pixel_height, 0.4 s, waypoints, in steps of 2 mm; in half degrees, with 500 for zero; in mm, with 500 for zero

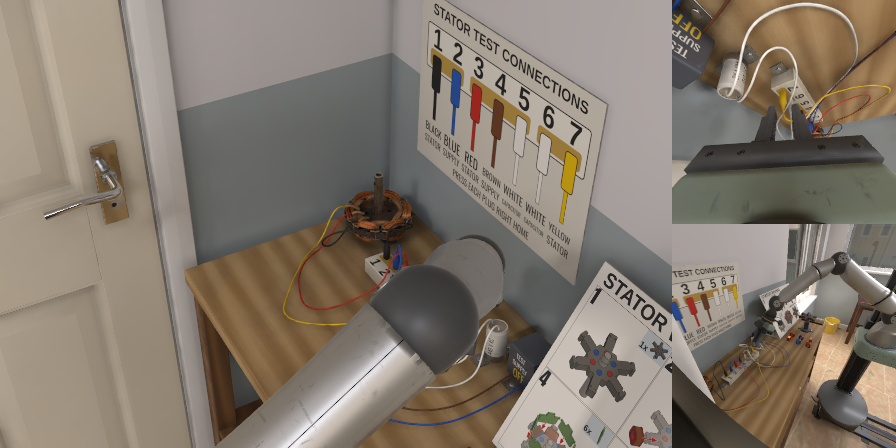R 156 952 1051, -3 82 57, -100 0 -6, 21. Camera 1859, -1 60 80, 100 2 0

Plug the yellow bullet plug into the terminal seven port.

R410303474518522498500
